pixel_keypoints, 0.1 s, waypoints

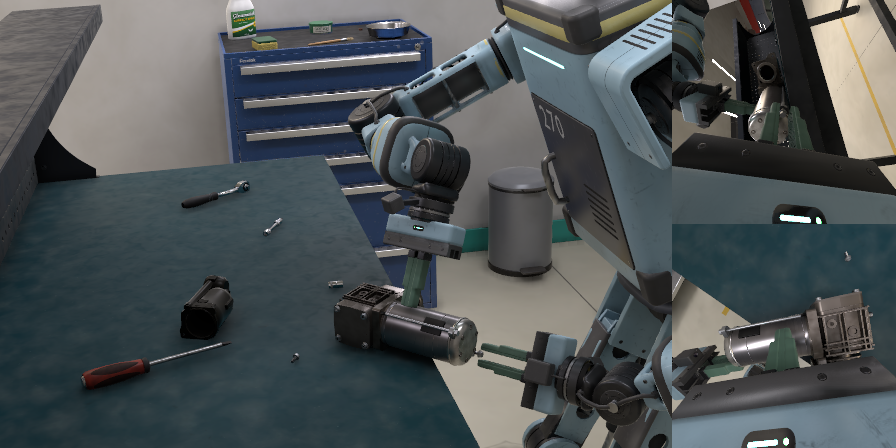R 112 113 1458, -22 98 -2, -82 -17 55, 0. L 229 198 1450, -81 -17 56, -22 98 -2, 14. Base. Camera 697, -5 -94 -34

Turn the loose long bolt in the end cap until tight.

R589504501579621502567617502 L725726499648706498652687501 B500500500
